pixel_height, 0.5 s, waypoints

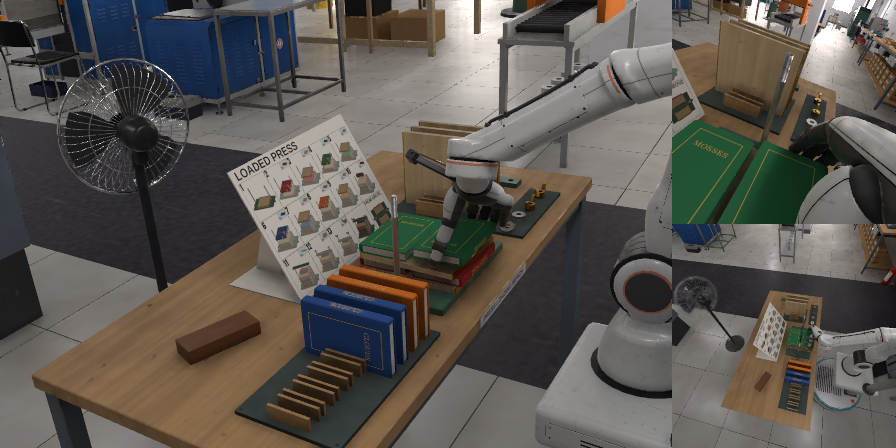R 195 672 1363, -23 95 20, 55 -4 84, 136, tips 21 -29 168, 30 162 169, 6 162 170, -17 163 165, -40 152 143. Base. Camera 762, -3 41 91, 100 8 0

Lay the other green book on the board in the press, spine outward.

R455237090500500500500t500531508i499480506m501488503r500493502l500500500 B500500500
